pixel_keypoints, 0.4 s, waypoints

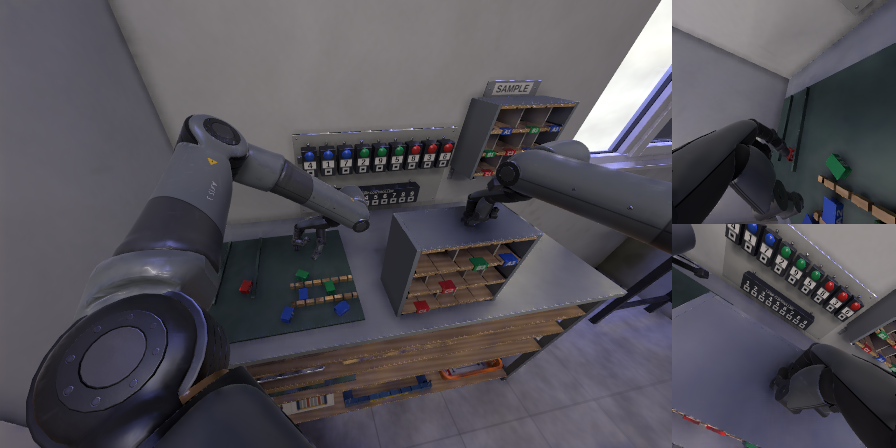R 356 12 579, -3 88 48, -5 -48 88, 0, tips 37 64 99, 25 44 64, 6 40 65, -13 37 59. L -97 85 699, -26 94 22, 90 32 -29, 33, tips 17 -12 123, 27 -80 125, 6 -44 75, -13 -40 67. Base. Head 37 38. Camera 643, 0 -79 -61

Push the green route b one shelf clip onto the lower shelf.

R647453535636520523631515523t500485515i500500500m500500500r500500501 L474504608476557605460550593t500500500i500500500m500500500r500500500 B500500500
